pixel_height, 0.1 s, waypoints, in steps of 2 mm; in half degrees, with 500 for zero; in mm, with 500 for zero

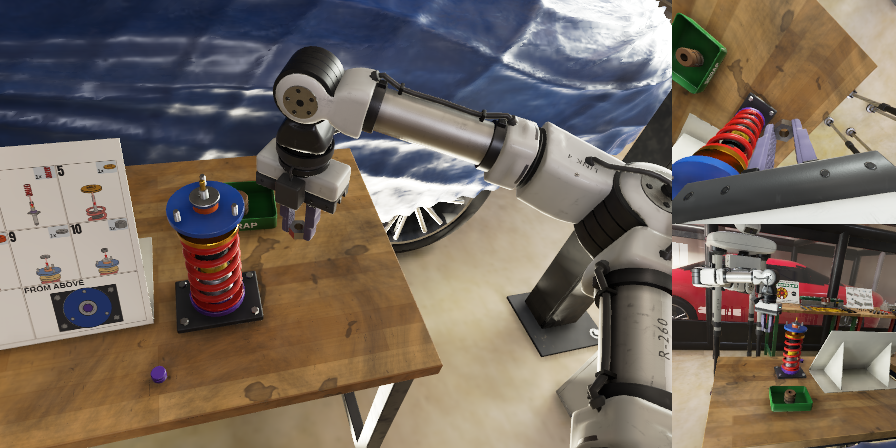R -3 493 456, -1 100 1, 91 1 -42, 23. Camera 1446, 7 73 68, 99 -10 0

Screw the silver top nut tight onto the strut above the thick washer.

R255181514500435499490
